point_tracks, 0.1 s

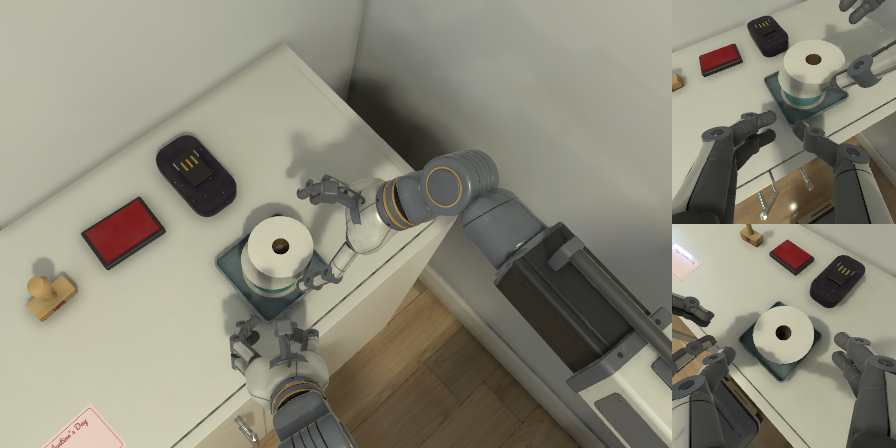R -35 18 855, -68 26 69, 5 -92 39, 109, tips 0 -64 146, 12 63 147, -12 63 147. L -88 136 833, -30 -36 88, 95 -12 28, 18, tips 0 18 145, 12 -17 147, -12 -17 147. Camera 905, 9 -39 -92
0: (374.3, 212.3, 0.773)
1: (305.5, 283.5, 0.830)
2: (311.7, 192.7, 0.881)
3: (0.000, -0.064, 0.146)
4: (0.012, 0.063, 0.147)
5: (-0.012, 0.063, 0.147)
10: (288.5, 382.3, 0.727)
11: (280.5, 326.3, 0.838)
12: (251.6, 331.3, 0.828)
13: (0.000, 0.018, 0.145)
14: (0.012, -0.017, 0.147)
15: (-0.012, -0.017, 0.147)

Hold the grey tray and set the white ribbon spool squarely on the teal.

0: (366.9, 214.4, 0.783)
1: (299.4, 284.9, 0.840)
2: (305.8, 194.6, 0.891)
4: (0.012, 0.062, 0.147)
5: (-0.012, 0.062, 0.147)
10: (284.9, 372.9, 0.741)
11: (277.0, 319.2, 0.852)
12: (248.6, 324.2, 0.841)
